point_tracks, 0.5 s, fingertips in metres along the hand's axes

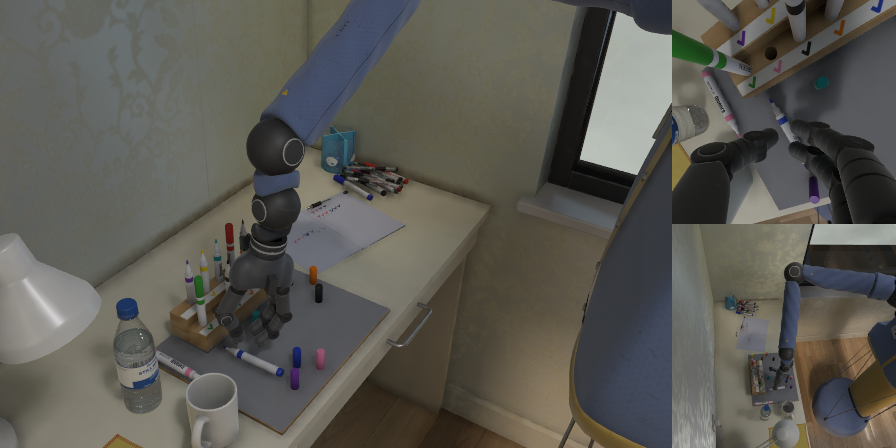R -153 190 1231, -22 83 51, 88 -6 48, 12, tips 0 -18 177, 15 17 178, -15 17 178. Base. Camera 922, 3 -83 -56
0: (259.9, 276.7, 1.170)
1: (239.7, 331.5, 1.223)
2: (256.9, 329.1, 1.239)
3 thumb: (0.000, -0.018, 0.177)
4 index: (0.015, 0.017, 0.178)
5 middle: (-0.015, 0.017, 0.178)
base: (0.000, 0.000, 0.000)

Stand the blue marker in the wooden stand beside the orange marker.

0: (242.5, 282.3, 1.167)
1: (239.9, 341.2, 1.221)
2: (250.9, 330.5, 1.245)
3 thumb: (0.000, -0.019, 0.177)
base: (0.000, 0.000, -0.001)
